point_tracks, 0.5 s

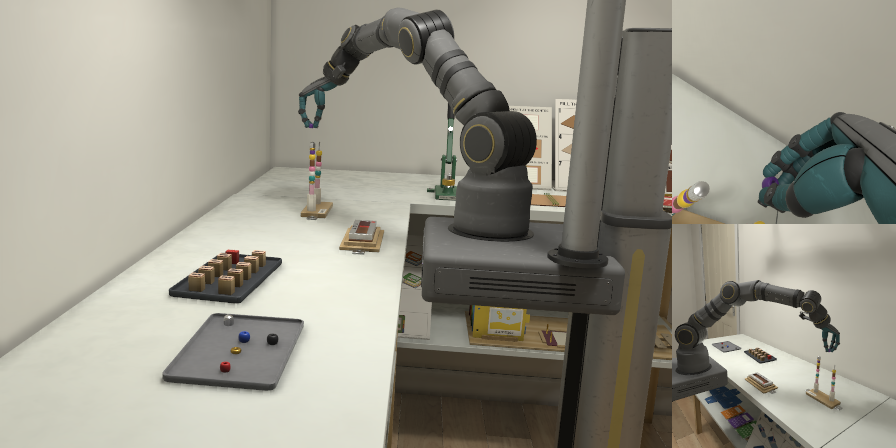R -58 -242 1705, -3 97 23, -90 -13 41, 5, tips 12 30 105, 20 48 106, 5 47 106. Base. Camera 1174, 3 -97 -23
0: (312.2, 70.3, 1.677)
1: (315.6, 122.0, 1.700)
2: (306.2, 121.3, 1.710)
3: (0.012, 0.030, 0.105)
4: (0.020, 0.048, 0.106)
5: (0.005, 0.047, 0.106)
base: (0.000, 0.000, 0.000)

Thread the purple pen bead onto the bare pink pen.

0: (321.4, 74.5, 1.718)
1: (323.4, 124.9, 1.741)
2: (316.5, 124.2, 1.751)
3: (0.014, 0.035, 0.104)
4: (0.020, 0.044, 0.105)
5: (0.005, 0.045, 0.105)
